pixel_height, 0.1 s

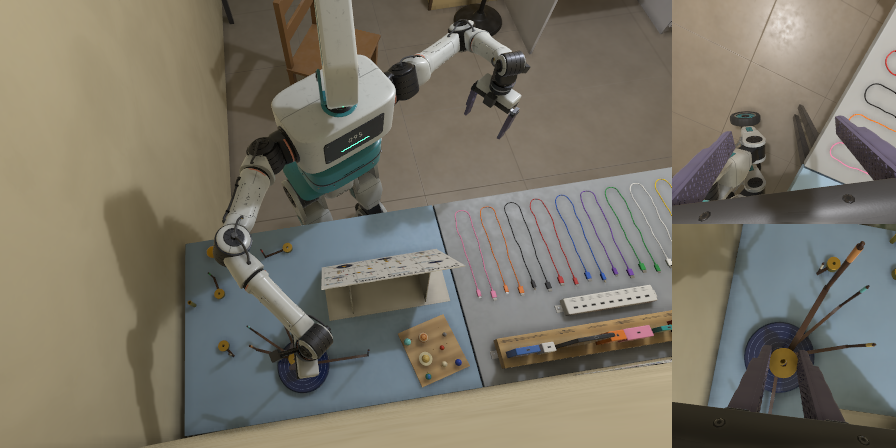R -180 1177 114, -34 94 -6, -17 0 99, 33. L 442 1128 865, 0 100 0, 68 0 -74, 128. Base. Camera 1395, -5 91 41, 100 5 0

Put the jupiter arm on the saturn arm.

R293358210500500500467 L483122267 B500500500
